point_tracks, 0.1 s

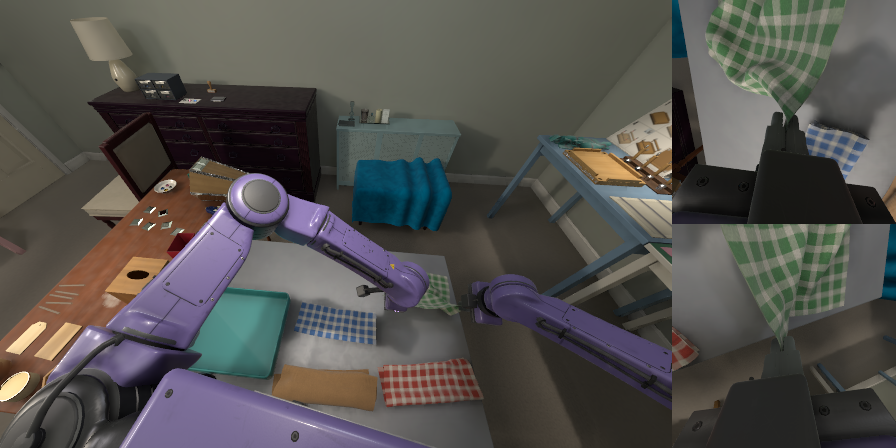R 370 236 641, 5 42 91, 14 -90 41, 2. L 158 213 663, 4 41 91, -14 90 -40, 5. Base. Camera 730, 0 -66 -75
0: (488.3, 301.4, 0.532)
1: (464.6, 309.5, 0.637)
2: (463.9, 301.5, 0.646)
10: (396.6, 288.9, 0.554)
11: (388.1, 299.2, 0.658)
12: (388.5, 290.5, 0.668)
base: (0.000, 0.000, 0.000)

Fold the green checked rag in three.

0: (486.7, 317.5, 0.532)
1: (463.1, 321.2, 0.639)
2: (462.6, 312.6, 0.647)
10: (395.0, 304.1, 0.553)
11: (386.9, 310.0, 0.660)
12: (387.4, 301.4, 0.669)
